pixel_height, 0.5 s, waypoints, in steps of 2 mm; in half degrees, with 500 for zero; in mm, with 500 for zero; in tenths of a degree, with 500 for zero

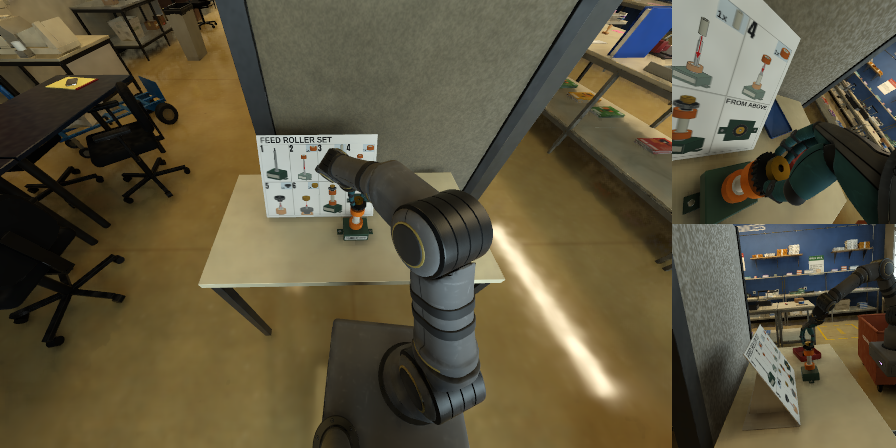R 72 515 495, -1 100 -1, 78 1 62, 32, tips 11 17 104, 20 61 105, 4 61 105. Base. Camera 1510, 0 79 61, 100 0 0

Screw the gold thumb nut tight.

R357199497500379500503t501499500i500501500m501502500 B500500500
